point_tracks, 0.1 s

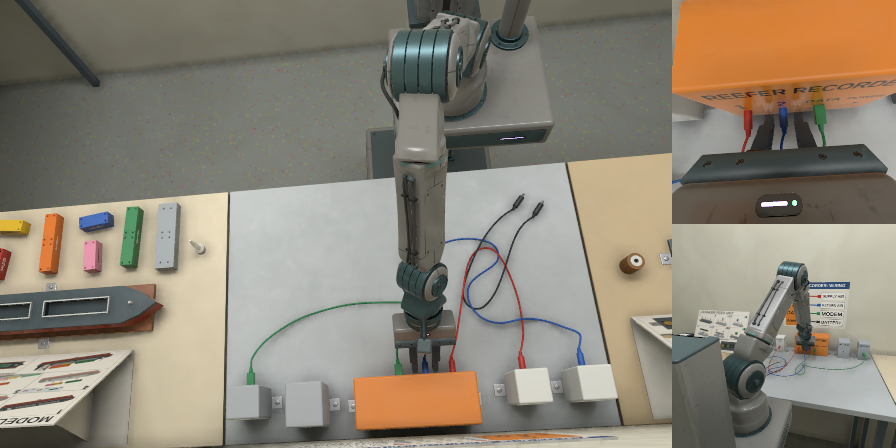R 172 272 1060, 11 82 57, -99 8 8, 28. Base. Camera 1155, -10 -34 -94
0: (422.4, 318.7, 0.992)
1: (436.3, 362.4, 1.058)
2: (411.4, 364.0, 1.062)
base: (0.000, 0.000, 0.000)

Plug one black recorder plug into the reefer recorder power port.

0: (422.8, 318.1, 0.990)
1: (436.6, 361.8, 1.056)
2: (411.7, 363.4, 1.060)
